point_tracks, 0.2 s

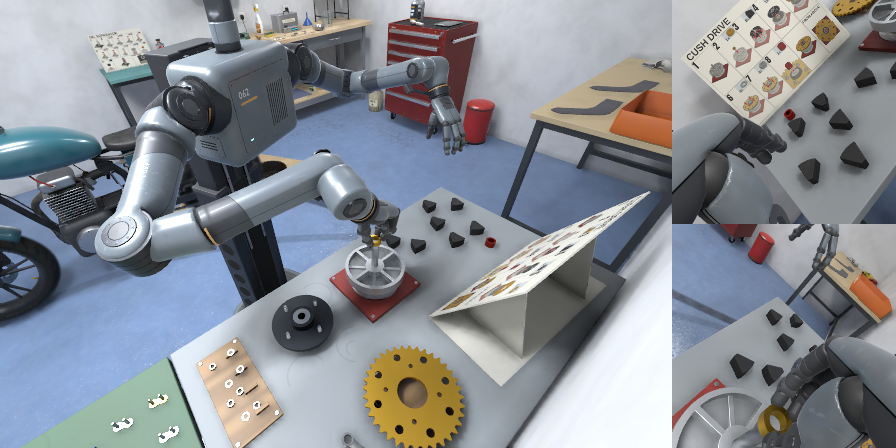R 91 31 716, 8 74 67, 68 -53 50, 20, tips 17 28 123, 25 66 125, 6 63 124, -14 43 56. L 335 -263 1008, 6 75 66, -36 -60 72, 96, tips 17 13 122, 29 -106 123, 6 -107 125, -18 -107 121. Base. Camera 668, -6 -75 -66
0: (374.5, 194.5, 0.637)
1: (368.9, 241.2, 0.706)
2: (379.7, 231.7, 0.727)
3: (0.017, 0.028, 0.123)
4: (0.025, 0.066, 0.125)
5: (0.006, 0.063, 0.124)
6: (-0.014, 0.043, 0.056)
10: (444.9, 104.5, 0.929)
11: (428.1, 134.6, 1.050)
12: (449.7, 149.3, 0.967)
13: (0.017, 0.013, 0.122)
14: (0.029, -0.106, 0.123)
15: (0.006, -0.107, 0.125)
16: (-0.018, -0.107, 0.121)
base: (0.000, 0.000, 0.000)

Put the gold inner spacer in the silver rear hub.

0: (375.9, 198.6, 0.638)
1: (371.5, 242.0, 0.714)
2: (378.2, 235.9, 0.727)
3: (0.018, 0.042, 0.119)
4: (0.024, 0.057, 0.123)
5: (0.006, 0.058, 0.122)
6: (-0.013, 0.042, 0.057)
10: (444.8, 104.4, 0.929)
11: (428.0, 134.6, 1.049)
12: (449.6, 149.2, 0.966)
